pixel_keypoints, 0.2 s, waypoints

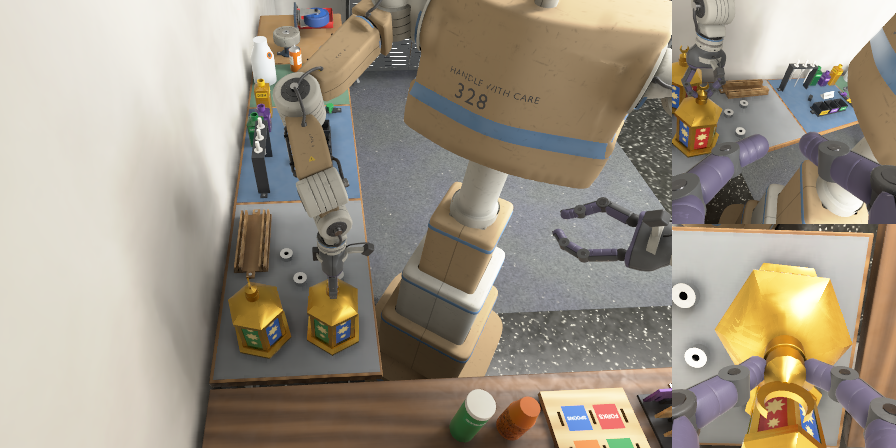R -7 137 1004, 1 64 77, 4 76 -64, 20, tips 0 -18 145, 0 19 146. L 382 1 728, -73 -22 65, 45 -87 21, 20, tips 0 18 146, 0 -18 146. Base. Camera 1074, 0 -64 -77

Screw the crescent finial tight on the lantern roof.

R495541500496574502496601497t500498500i500502500 L813526500730486499723513500t500501500i500499500 B500500500
